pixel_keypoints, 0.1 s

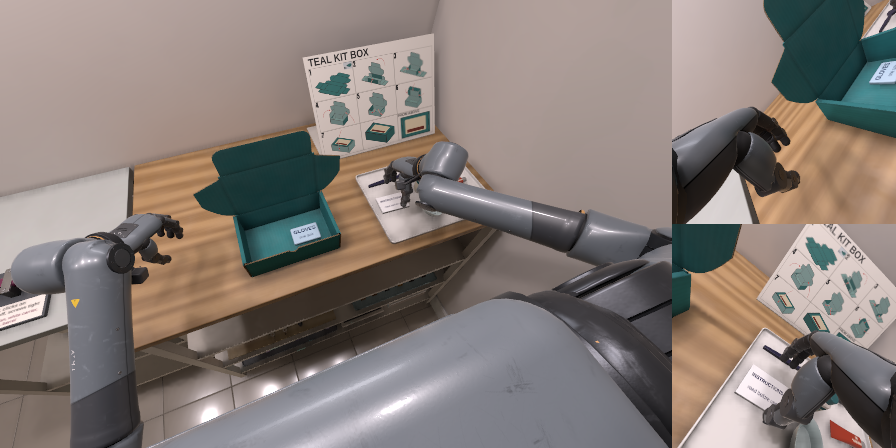R 170 -94 762, -1 55 84, -29 -80 52, 72, tips 17 2 124, 28 91 125, 6 91 125, -13 40 66. L -369 48 608, 0 42 91, -8 91 -42, 40, tips 17 -19 123, 26 -75 125, 6 -75 124, -15 -75 121. Base. Camera 1498, 0 -55 -84

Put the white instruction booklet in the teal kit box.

R567409524566475519551435523t500500500i500500500m500500500r500500500 L298497500330552498339510502t500499500i500500500m500500500r500500500 B500500500
